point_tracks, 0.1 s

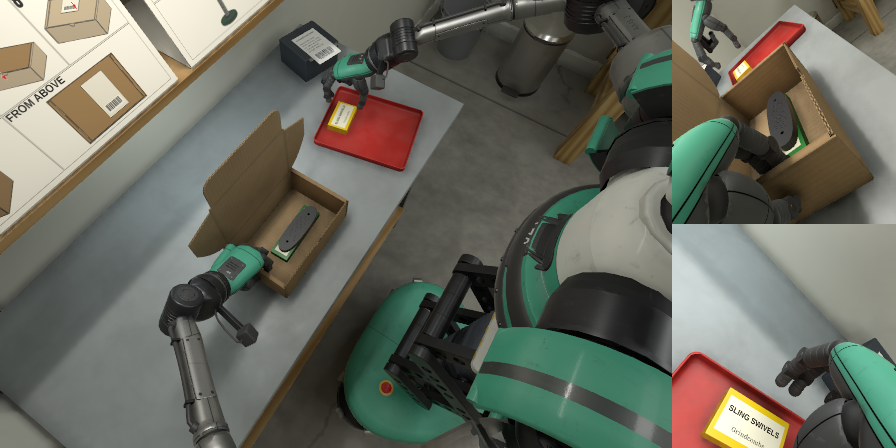R 22 -304 962, -5 43 90, -94 -34 11, 62, tips 15 8 124, 24 85 126, 7 85 125, -10 40 66, -22 39 60. L -157 103 794, 4 27 96, -51 83 -21, 5, tips 15 -40 124, 24 -59 125, 6 -60 125, -10 -43 56, -22 -42 50. Base. Camera 814, 5 -43 -90
0: (348.0, 59.6, 0.854)
1: (359.7, 104.1, 0.958)
2: (328.3, 94.0, 0.967)
3: (0.015, 0.008, 0.124)
4: (0.024, 0.085, 0.126)
5: (0.007, 0.085, 0.125)
6: (-0.010, 0.040, 0.066)
7: (-0.022, 0.039, 0.060)
10: (241.3, 263.7, 0.679)
11: (254.1, 279.1, 0.792)
12: (260.9, 268.5, 0.797)
13: (0.015, -0.040, 0.124)
14: (0.024, -0.059, 0.125)
15: (0.006, -0.060, 0.125)
16: (-0.010, -0.043, 0.056)
17: (-0.022, -0.042, 0.050)
base: (0.000, 0.000, 0.000)

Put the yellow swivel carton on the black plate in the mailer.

0: (346.9, 67.3, 0.871)
1: (358.7, 110.0, 0.975)
2: (327.5, 100.3, 0.983)
4: (0.024, 0.086, 0.126)
7: (-0.021, 0.039, 0.060)
10: (241.3, 263.7, 0.679)
11: (254.8, 278.1, 0.792)
12: (260.2, 269.6, 0.796)
13: (0.016, -0.054, 0.119)
14: (0.023, -0.051, 0.122)
15: (0.006, -0.053, 0.122)
